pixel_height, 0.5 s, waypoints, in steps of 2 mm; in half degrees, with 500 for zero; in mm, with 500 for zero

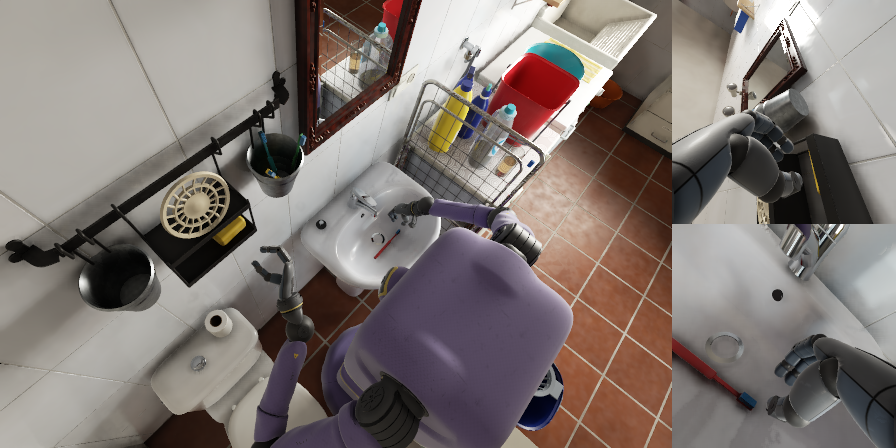R 368 1385 734, 11 99 -11, -75 16 65, 25, tips 17 20 105, 26 61 106, 7 61 106. L -128 862 340, -86 -22 46, -50 44 -74, 26, tips 17 -19 106, 26 -61 106, 7 -61 106. Camera 2173, 6 89 45, 100 -7 0

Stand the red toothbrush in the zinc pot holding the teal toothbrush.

R398226380500500500501t500500500 L261257655t500500500i500500500
